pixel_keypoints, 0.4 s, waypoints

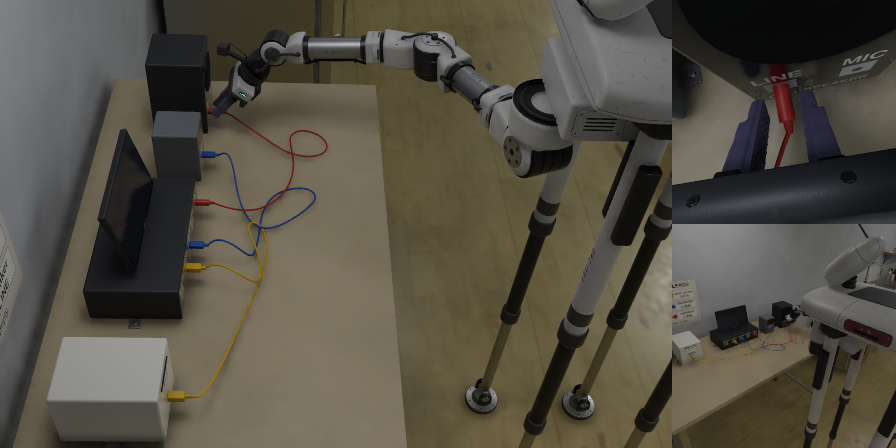R -284 -281 1993, -66 53 54, 0 -72 69, 26. Base. Camera 1304, 4 -70 -72

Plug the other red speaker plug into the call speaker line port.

R438252482405314479407287487 B500500500
